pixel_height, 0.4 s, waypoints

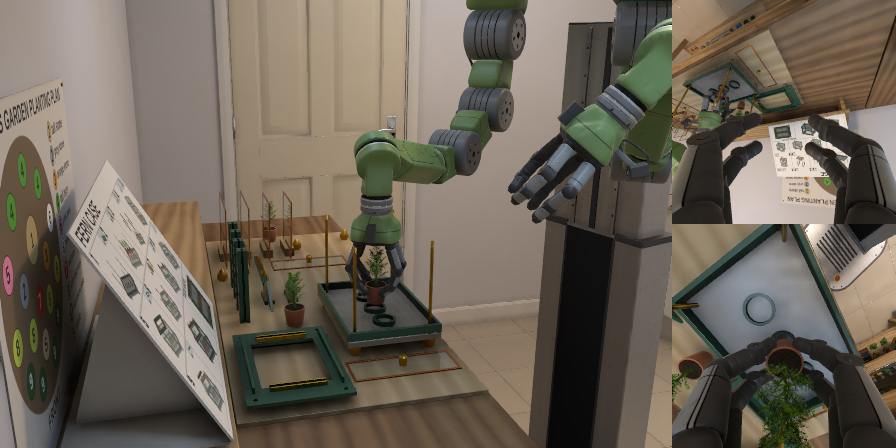R 73 460 1187, 0 100 1, 96 0 -29, 16, tips 19 -15 146, 18 17 146, -18 18 146, -18 -16 146. L 265 217 888, -63 76 12, -19 0 -98, 52, tips 18 34 147, 18 -33 146, -18 -33 146, -18 34 146. Base. Camera 550, 0 27 96, 100 1 0

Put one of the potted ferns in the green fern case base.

R375286088499500500485t499510496i500485494m500484494r500514495 L527198334500500500501t500499499i500500500m500500500r500500500 B500500500
